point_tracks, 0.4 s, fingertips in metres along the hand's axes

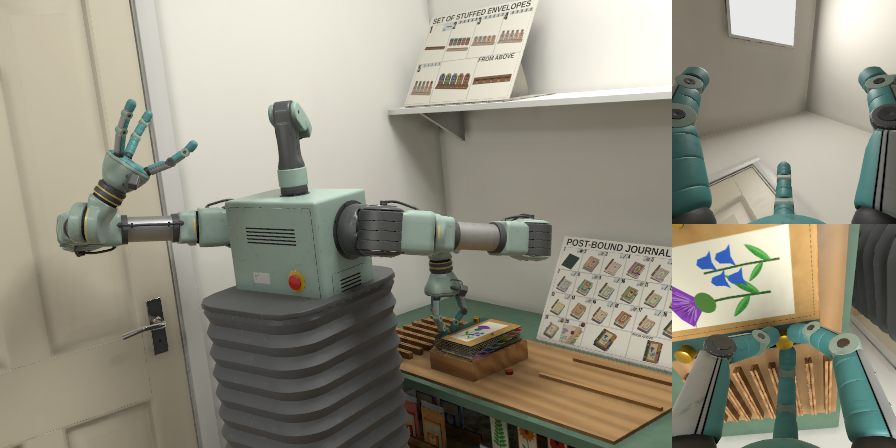R 284 266 2031, 11 98 17, -99 10 8, 12, tips 0 -14 146, 14 4 146, -10 10 146. L -353 -198 1556, 55 -83 1, 83 55 2, 142, tips 0 82 147, 71 -41 147, -71 -41 147. Base. Camera 756, -11 -98 -17
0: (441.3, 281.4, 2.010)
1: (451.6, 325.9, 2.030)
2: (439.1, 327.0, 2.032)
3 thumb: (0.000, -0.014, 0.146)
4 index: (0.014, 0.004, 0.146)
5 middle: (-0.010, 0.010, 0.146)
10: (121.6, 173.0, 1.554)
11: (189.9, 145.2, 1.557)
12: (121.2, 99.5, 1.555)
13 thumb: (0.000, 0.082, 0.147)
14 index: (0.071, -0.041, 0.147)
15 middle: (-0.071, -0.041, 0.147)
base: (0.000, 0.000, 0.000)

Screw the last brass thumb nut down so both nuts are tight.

0: (440.5, 281.2, 2.010)
1: (448.2, 326.7, 2.024)
2: (441.8, 325.7, 2.038)
3 thumb: (0.000, -0.003, 0.141)
4 index: (-0.002, 0.003, 0.139)
5 middle: (0.000, -0.006, 0.137)
10: (121.3, 173.1, 1.554)
11: (189.7, 145.4, 1.557)
12: (120.9, 99.6, 1.554)
